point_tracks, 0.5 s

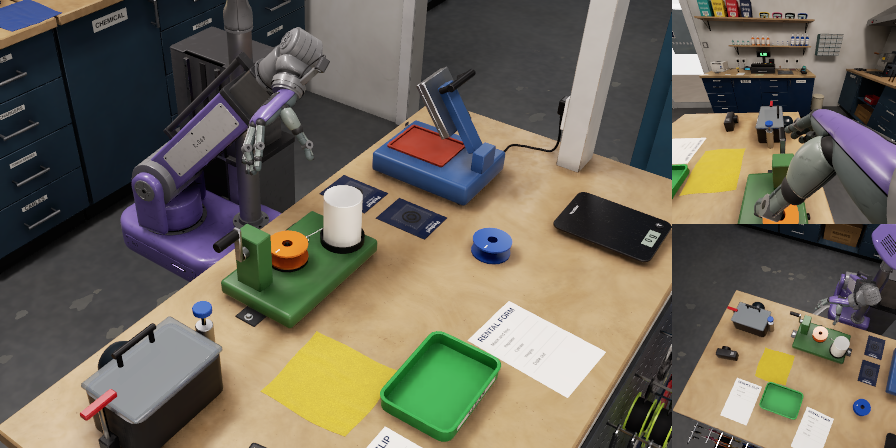R -100 -118 1498, 27 96 3, -84 25 -49, 93, tips 15 -10 122, 21 103 119, 4 105 123, -13 105 119, -28 102 98. Camera 1096, 1 -80 -60
0: (263.9, 96.7, 1.495)
1: (307.4, 153.0, 1.526)
2: (254.3, 165.9, 1.471)
3: (0.015, -0.010, 0.122)
4: (0.021, 0.103, 0.119)
5: (0.004, 0.105, 0.123)
6: (-0.013, 0.105, 0.119)
7: (-0.028, 0.102, 0.098)

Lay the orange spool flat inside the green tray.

0: (265.3, 120.7, 1.526)
1: (307.9, 175.4, 1.557)
2: (255.9, 188.8, 1.502)
